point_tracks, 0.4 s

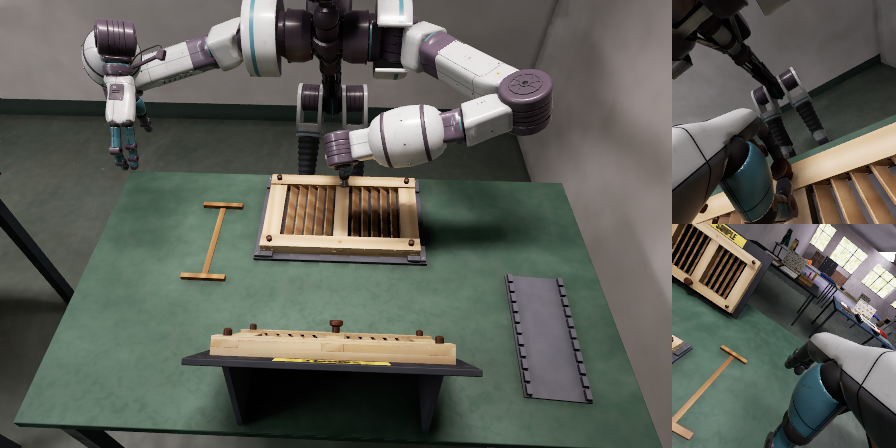R -500 -202 1188, 0 65 76, -4 76 -65, 119, tips 21 -14 152, 30 130 154, 6 130 155. L 19 -145 1425, 0 61 79, 13 78 -61, 13, tips 24 -34 133, 27 -80 135, 9 -56 78. Base. Camera 1055, 0 -65 -76
0: (121.9, 103.5, 1.097)
1: (146.4, 126.1, 1.233)
2: (129.3, 161.8, 1.143)
3: (0.021, -0.014, 0.152)
4: (0.030, 0.130, 0.154)
5: (0.006, 0.130, 0.155)
10: (341.7, 146.1, 1.330)
11: (342.0, 179.3, 1.415)
12: (340.4, 171.4, 1.435)
13: (0.024, -0.034, 0.133)
14: (0.027, -0.080, 0.135)
15: (0.009, -0.056, 0.078)
base: (0.000, 0.000, 0.000)

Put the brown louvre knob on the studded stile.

0: (121.8, 103.5, 1.096)
1: (146.4, 126.0, 1.233)
2: (129.2, 161.8, 1.143)
3: (0.021, -0.013, 0.152)
10: (341.3, 147.0, 1.334)
11: (341.3, 178.4, 1.423)
12: (340.4, 173.7, 1.435)
13: (0.024, -0.040, 0.131)
14: (0.027, -0.072, 0.132)
